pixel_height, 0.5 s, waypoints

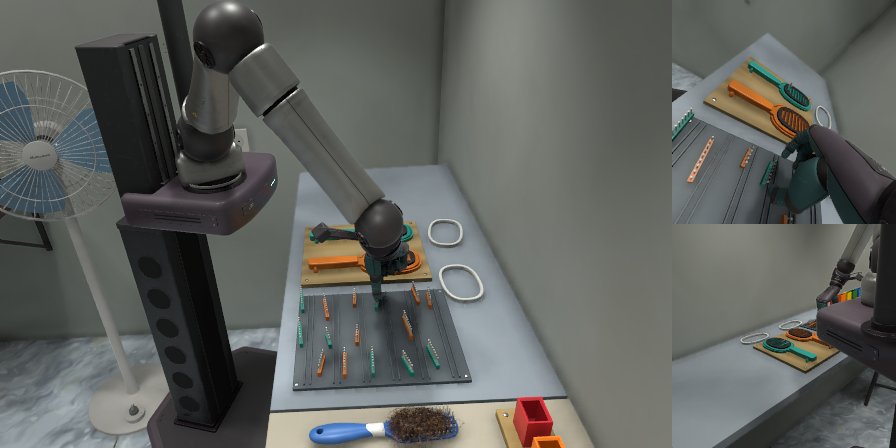R 51 596 794, 0 100 0, 18 0 98, 26, tips 15 18 124, 15 76 125, 6 43 74, -10 40 66, -21 40 59. Base. Camera 647, -3 49 87, 100 6 0

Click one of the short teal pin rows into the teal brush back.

R376295026500502501499t499500500i500499500m500500500r500501500l500500500 B500500500
